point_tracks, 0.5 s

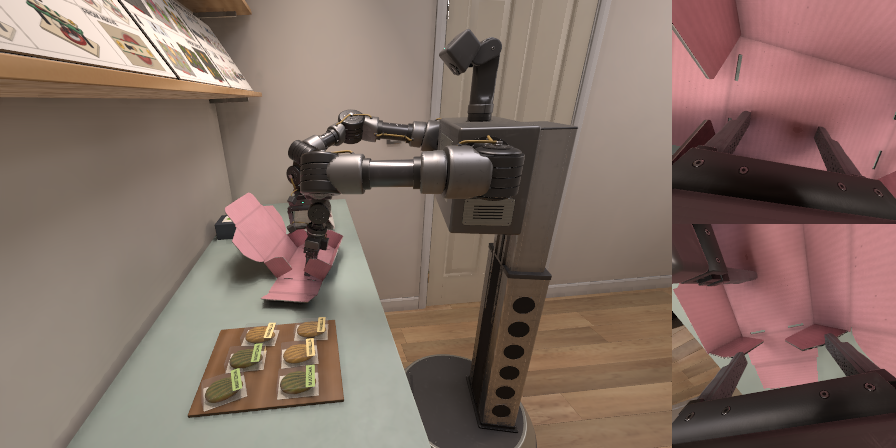R -107 9 1209, 12 93 36, -98 6 19, 109. L -87 144 1090, -17 90 40, 17 -38 91, 89. Base. Camera 552, -5 -93 -37
0: (302.6, 195.8, 1.166)
1: (323.7, 224.4, 1.197)
2: (291.7, 226.3, 1.221)
10: (314.9, 233.8, 1.042)
11: (313.7, 256.9, 1.140)
12: (306.2, 272.4, 1.040)
base: (0.000, 0.000, 0.000)

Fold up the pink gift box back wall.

0: (310.3, 199.9, 1.168)
1: (330.5, 227.9, 1.199)
2: (301.6, 230.4, 1.222)
10: (314.6, 237.1, 1.046)
11: (313.4, 259.8, 1.144)
12: (306.3, 275.6, 1.043)
